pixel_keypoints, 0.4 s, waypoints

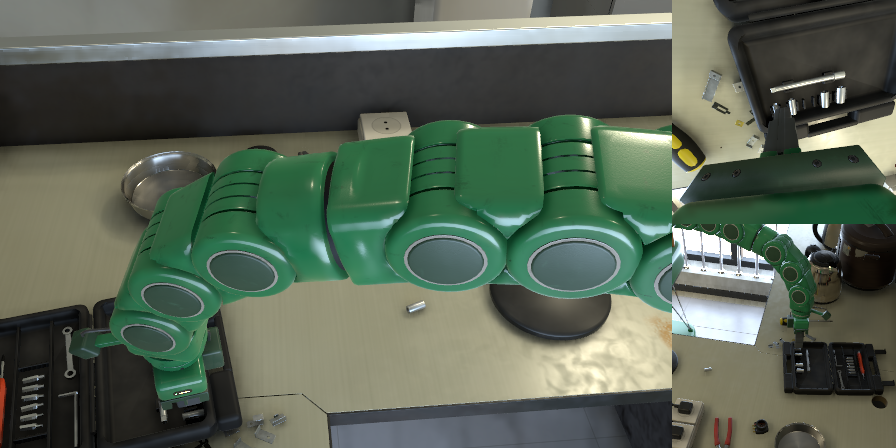R -171 197 836, -5 61 79, -26 -77 58, 0. Camera 759, 0 -74 -68

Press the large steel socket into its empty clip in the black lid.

R338692509
